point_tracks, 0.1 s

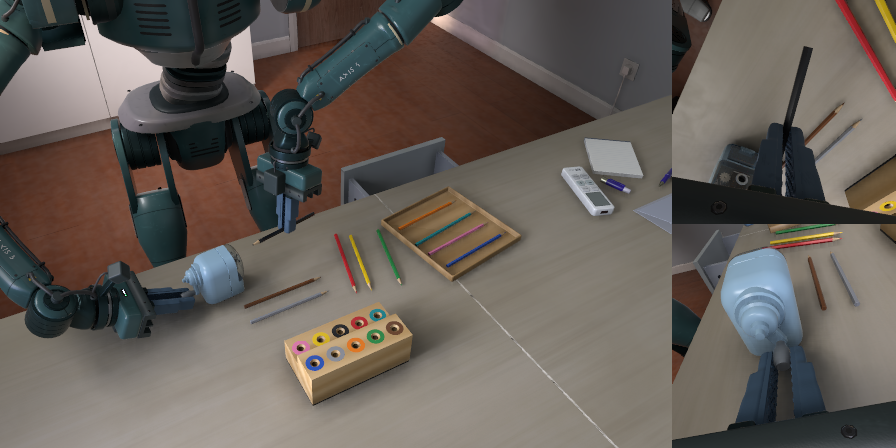R -257 127 981, 76 0 65, 54 56 -63, 13. L -87 0 1034, -8 86 51, 77 38 -52, 5. Base. Camera 762, 0 -76 -65
0: (111.4, 304.7, 0.903)
1: (179.3, 291.7, 0.992)
2: (186.8, 304.2, 0.971)
10: (288.4, 161.3, 0.973)
11: (291.1, 225.5, 1.027)
12: (280.9, 220.1, 1.040)
base: (0.000, 0.000, 0.000)

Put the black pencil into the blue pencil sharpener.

0: (111.3, 304.7, 0.903)
1: (179.4, 291.8, 0.991)
2: (186.5, 303.9, 0.971)
10: (285.6, 169.0, 0.970)
11: (289.8, 229.6, 1.034)
12: (282.9, 224.5, 1.046)
